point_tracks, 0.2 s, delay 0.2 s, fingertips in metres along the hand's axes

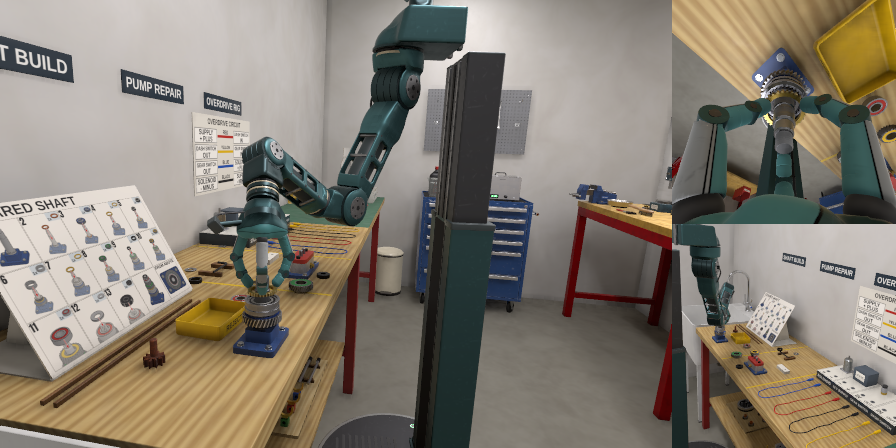R -139 111 758, -4 98 19, -15 -20 97, 39, tips 0 -26 151, 26 15 152, -25 14 152. Base. Camera 381, 4 -98 -19
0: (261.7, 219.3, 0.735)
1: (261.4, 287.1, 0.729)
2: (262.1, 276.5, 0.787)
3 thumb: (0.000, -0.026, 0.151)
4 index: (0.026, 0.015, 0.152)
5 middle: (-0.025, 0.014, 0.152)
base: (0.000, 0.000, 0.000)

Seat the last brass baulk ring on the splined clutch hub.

0: (261.9, 227.6, 0.738)
1: (261.5, 293.8, 0.739)
2: (262.0, 285.4, 0.783)
3 thumb: (0.000, -0.019, 0.148)
4 index: (0.015, 0.009, 0.147)
5 middle: (-0.014, 0.009, 0.147)
